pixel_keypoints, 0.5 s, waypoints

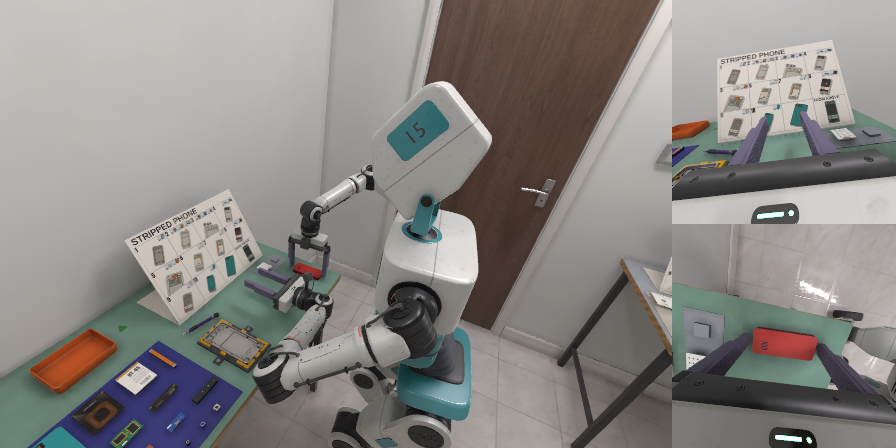R -111 175 1216, -9 85 52, 92 27 -28, 128. L -273 180 1045, -90 -30 33, 43 -43 79, 60. Base. Camera 807, 9 -85 -51

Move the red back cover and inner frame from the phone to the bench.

R472528500457558498485573503 L449597500426568500411588500 B500500500
